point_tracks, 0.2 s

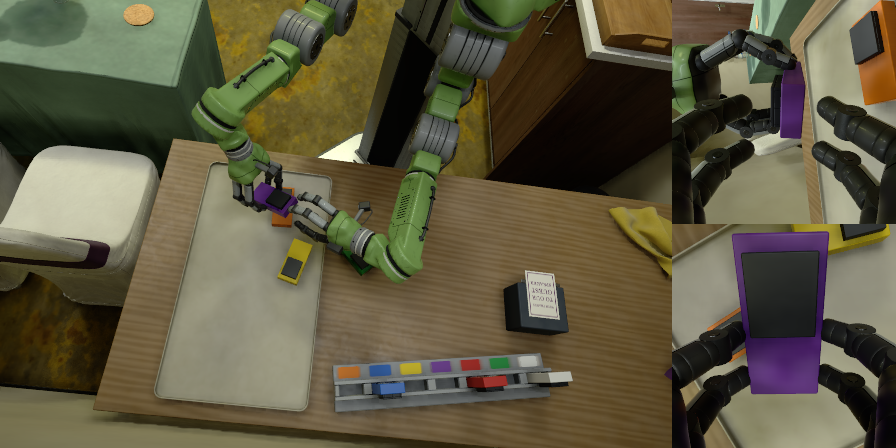R -170 -72 938, 19 53 82, -54 76 -36, 46, tips 18 -31 146, 18 31 146, -18 30 146, -18 -31 146. L -79 -27 895, -83 -40 39, 15 51 85, 44, tips 19 30 146, 18 -30 146, -18 -30 147, -18 30 147. Base. Camera 981, 10 -37 -92
0: (244.7, 159.6, 0.839)
1: (272.1, 183.1, 0.950)
2: (255.5, 203.2, 0.926)
3: (0.018, -0.031, 0.146)
4: (0.018, 0.031, 0.146)
5: (-0.018, 0.030, 0.146)
6: (-0.018, -0.031, 0.146)
10: (344.6, 232.8, 0.848)
11: (303.6, 218.4, 0.922)
12: (297.2, 203.5, 0.869)
13: (0.019, 0.030, 0.146)
14: (0.018, -0.030, 0.146)
15: (-0.018, -0.030, 0.147)
16: (-0.018, 0.030, 0.147)
base: (0.000, 0.000, 0.000)

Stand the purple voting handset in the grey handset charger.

0: (244.5, 159.4, 0.839)
1: (270.2, 185.1, 0.947)
2: (257.3, 200.7, 0.929)
3: (0.018, -0.009, 0.139)
4: (0.018, -0.002, 0.134)
5: (-0.018, -0.002, 0.134)
6: (-0.018, 0.002, 0.134)
10: (338.1, 229.8, 0.857)
11: (298.0, 215.5, 0.930)
12: (291.5, 200.7, 0.877)
13: (0.019, 0.028, 0.146)
14: (0.018, -0.029, 0.146)
15: (-0.018, -0.028, 0.147)
16: (-0.018, 0.028, 0.147)
